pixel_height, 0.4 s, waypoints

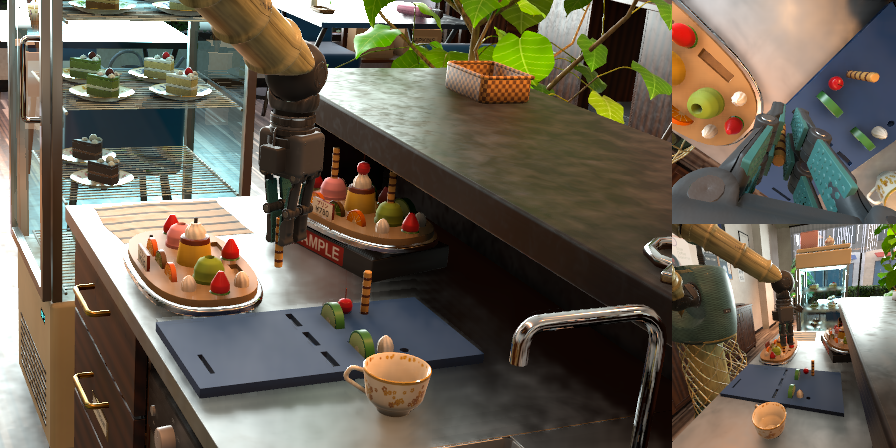R -30 521 1529, 1 100 0, 78 -1 -63, 10. Base. Camera 657, 2 31 95, 100 -8 0

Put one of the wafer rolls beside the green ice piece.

R235213138500500501490 B500500500
